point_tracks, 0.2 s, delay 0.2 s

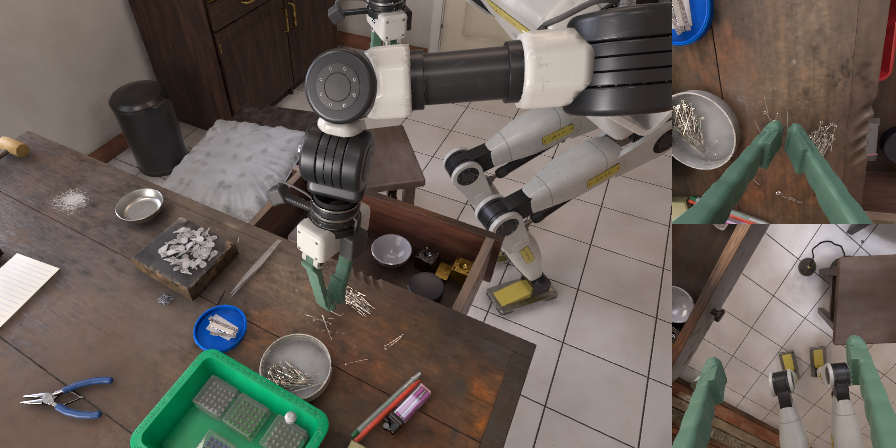R 99 -281 953, 5 69 72, -25 -69 68, 124. L -8 111 706, -4 76 64, 67 -46 59, 4. Camera 762, -5 -69 -72
0: (384.8, 27.6, 0.866)
1: (395.4, 103.8, 0.904)
2: (372.7, 69.6, 1.002)
10: (332.7, 237.2, 0.629)
11: (334.9, 291.7, 0.713)
12: (324.3, 300.4, 0.699)

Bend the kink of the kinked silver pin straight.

0: (384.8, 27.6, 0.866)
1: (395.3, 103.9, 0.904)
2: (372.7, 69.7, 1.002)
10: (338.4, 250.5, 0.643)
11: (340.5, 301.9, 0.728)
12: (329.0, 311.8, 0.712)
